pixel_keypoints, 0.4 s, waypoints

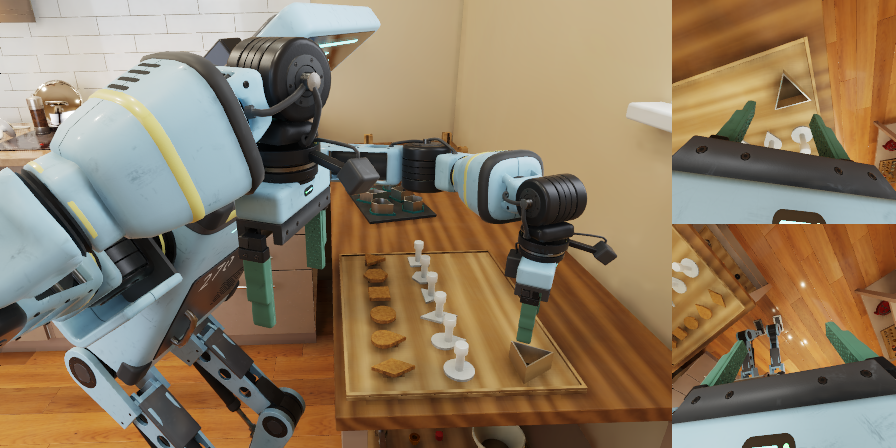R -46 62 491, 2 92 40, -37 38 -85, 110. L 311 155 747, 2 91 41, -48 37 -79, 76. Base. Camera 549, -2 -92 -40

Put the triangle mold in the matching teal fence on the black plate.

R449425501481546501425636501 L706565487691690486699639487 B500500500
